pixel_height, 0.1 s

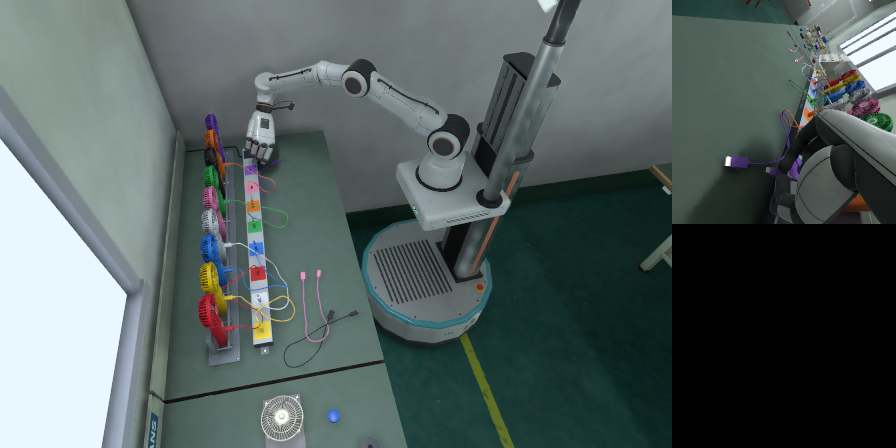R -319 1102 1256, -35 93 -11, 19 -4 -98, 0, tips 25 52 154, 26 80 157, 9 62 95, -14 59 84, -31 58 76. Base. Camera 1137, -1 77 64, 100 1 0

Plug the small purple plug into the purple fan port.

R259160032t501503499i500497499m500500501r500500500l501500500 B500500500
